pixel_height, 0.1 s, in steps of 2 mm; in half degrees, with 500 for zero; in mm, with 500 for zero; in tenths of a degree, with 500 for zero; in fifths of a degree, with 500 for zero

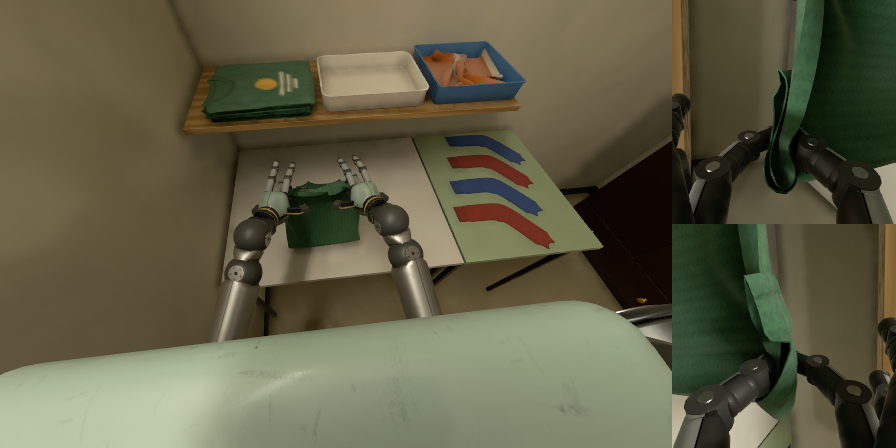R 39 545 466, -36 44 82, -5 -89 45, 0, tips 0 -11 146, 23 78 145, 0 8 147, -23 78 145. L -141 547 443, 17 44 88, 5 89 -45, 0, tips 0 9 146, 23 -78 145, 0 -9 148, -23 -87 142. Base. Head -6 59. Camera 1604, 0 86 52, 100 0 0

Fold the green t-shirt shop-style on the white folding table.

R347184524497500500499t500536477i500500501m500452460r500500500 L289190523497501500500t500465476i500499500m500549460r500497498
